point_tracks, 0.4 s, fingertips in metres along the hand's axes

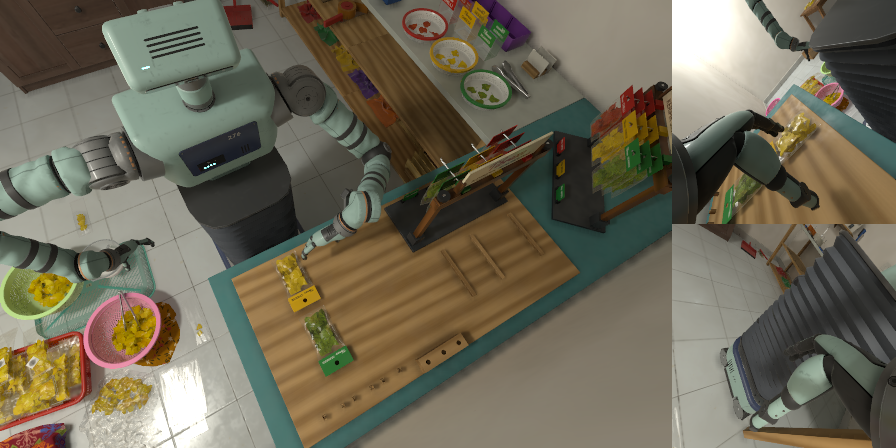R -639 104 1078, -4 41 91, 49 -79 38, 81, tips 13 -10 103, 18 89 104, 3 90 105. L -42 64 924, -11 45 88, 88 -37 29, 81, tips 13 13 102, 17 -88 105, 3 -91 105. Base. Camera 1749, 4 -41 -91
0: (117.4, 241.5, 0.969)
1: (126.7, 268.0, 1.059)
2: (148.8, 242.4, 1.098)
3 thumb: (0.013, -0.010, 0.103)
4 index: (0.018, 0.089, 0.104)
5 middle: (0.003, 0.090, 0.105)
10: (323.1, 226.9, 0.818)
11: (335.8, 239.2, 0.939)
12: (303.4, 253.2, 0.909)
13 thumb: (0.013, 0.013, 0.102)
14 index: (0.017, -0.088, 0.105)
15 middle: (0.003, -0.091, 0.105)
base: (0.000, 0.000, 0.000)

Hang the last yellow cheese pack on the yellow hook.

0: (117.3, 241.6, 0.970)
1: (126.6, 268.0, 1.059)
2: (148.7, 242.5, 1.098)
10: (294.6, 258.1, 0.805)
11: (310.6, 258.1, 0.931)
12: (277.7, 274.2, 0.908)
14 index: (0.018, -0.091, 0.103)
15 middle: (0.003, -0.092, 0.104)
